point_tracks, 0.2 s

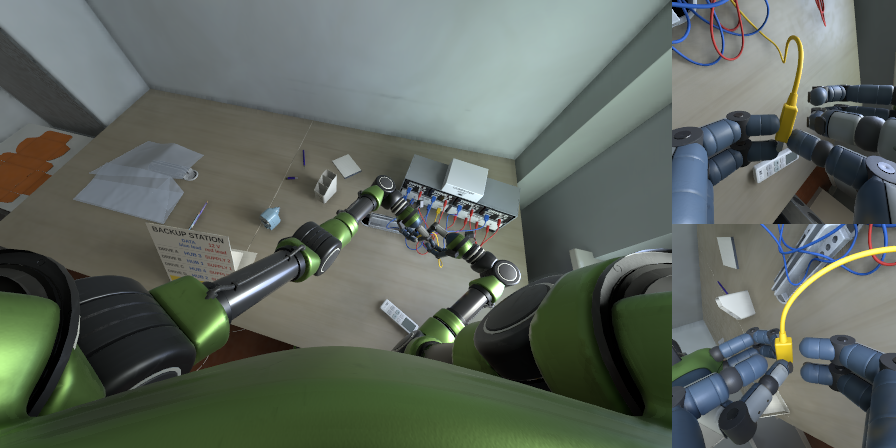R 320 49 795, -54 -18 82, 39 82 43, 25, tips 0 -22 129, 12 20 131, -12 20 131. L 298 59 809, 50 70 51, 48 26 -84, 4, tips 0 10 129, 12 -11 131, -12 -10 130. Base. Head 0 62. Camera 1690, 0 -47 -88
0: (458.5, 245.5, 0.696)
1: (423.6, 231.7, 0.786)
2: (426.3, 241.7, 0.805)
3: (0.000, -0.022, 0.129)
4: (0.012, 0.020, 0.131)
5: (-0.012, 0.020, 0.131)
10: (406.2, 215.5, 0.748)
11: (420.3, 240.4, 0.799)
12: (415.0, 238.3, 0.819)
13: (0.000, 0.010, 0.129)
14: (0.012, -0.011, 0.131)
15: (-0.012, -0.010, 0.130)
base: (0.000, 0.000, 0.000)
head: (-0.001, 1.081)

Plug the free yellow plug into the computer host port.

0: (452.7, 244.8, 0.708)
1: (419.6, 231.0, 0.800)
2: (422.4, 240.9, 0.818)
5: (-0.012, 0.020, 0.130)
10: (406.3, 215.5, 0.748)
11: (419.9, 240.2, 0.801)
12: (415.5, 238.4, 0.817)
13: (0.000, 0.006, 0.126)
14: (0.012, -0.006, 0.128)
15: (-0.012, -0.007, 0.128)
head: (-0.002, 1.081)
